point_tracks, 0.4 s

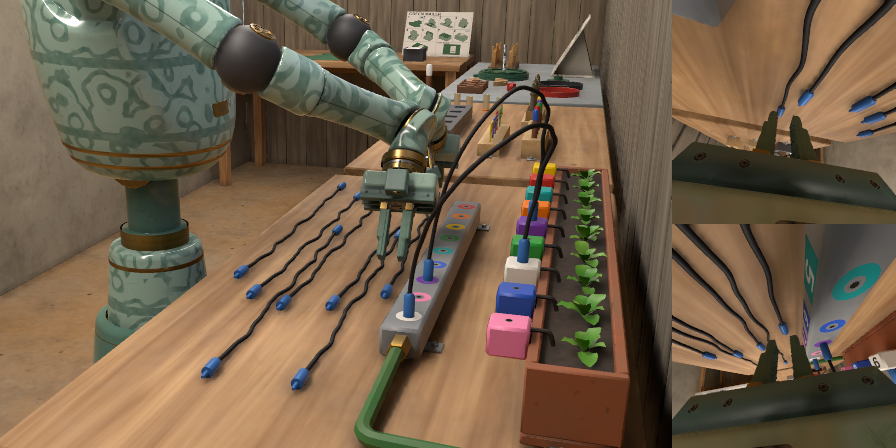R 81 40 1195, -16 91 -39, 97 6 -24, 18. L 190 -86 1618, 14 55 82, -97 -8 22, 18. Base. Camera 439, 0 -96 -29
0: (401.0, 177.4, 1.241)
1: (377.9, 249.2, 1.199)
2: (403.7, 251.1, 1.190)
10: (428.0, 141.2, 1.519)
11: (421.3, 178.9, 1.623)
12: (440.7, 180.1, 1.614)
base: (0.000, 0.000, 0.000)

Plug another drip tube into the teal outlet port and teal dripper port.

0: (401.1, 178.2, 1.239)
1: (377.9, 250.3, 1.197)
2: (403.8, 252.2, 1.188)
10: (428.0, 141.4, 1.518)
11: (421.4, 179.0, 1.621)
12: (440.8, 180.3, 1.612)
base: (0.000, 0.012, 0.002)
